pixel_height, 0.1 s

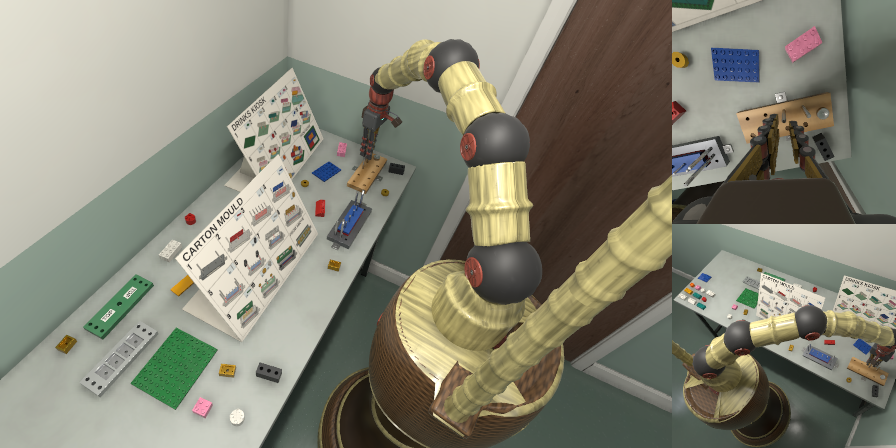R 217 888 1133, 0 100 0, 59 0 81, 17. Base. Camera 993, 8 75 65, 99 -11 0

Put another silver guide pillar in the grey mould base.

R366155083500500500500 B500500500
